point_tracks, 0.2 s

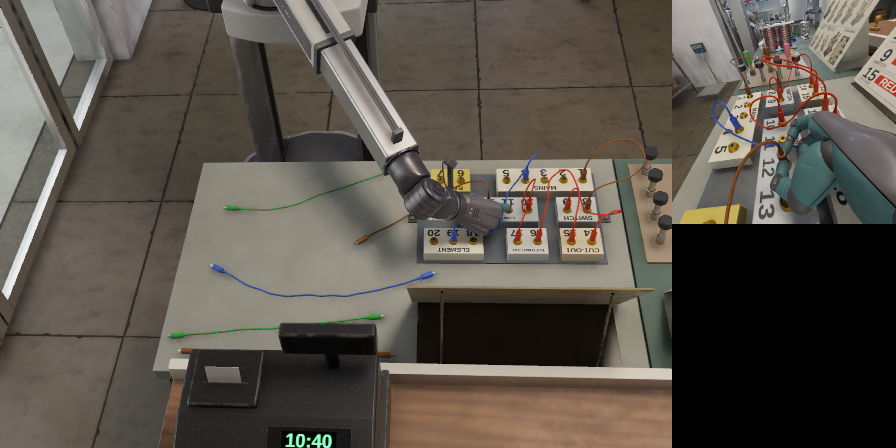R 342 -40 1891, 27 -7 96, 91 35 -22, 0, tips 18 37 103, 23 58 103, 7 33 74, -8 29 67, -17 31 58. Base. Camera 1484, -9 -64 -76
0: (482.3, 208.0, 1.776)
1: (483.3, 203.5, 1.893)
2: (491.7, 206.6, 1.889)
3: (0.018, 0.037, 0.103)
4: (0.023, 0.058, 0.103)
5: (0.007, 0.033, 0.074)
6: (-0.008, 0.029, 0.067)
7: (-0.017, 0.031, 0.058)
base: (0.000, 0.000, 0.000)

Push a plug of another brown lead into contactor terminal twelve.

0: (483.3, 207.4, 1.777)
1: (483.1, 202.5, 1.895)
2: (493.7, 206.3, 1.889)
3: (0.017, 0.029, 0.106)
4: (0.017, 0.066, 0.105)
5: (0.007, 0.036, 0.086)
6: (-0.008, 0.030, 0.073)
7: (-0.017, 0.032, 0.069)
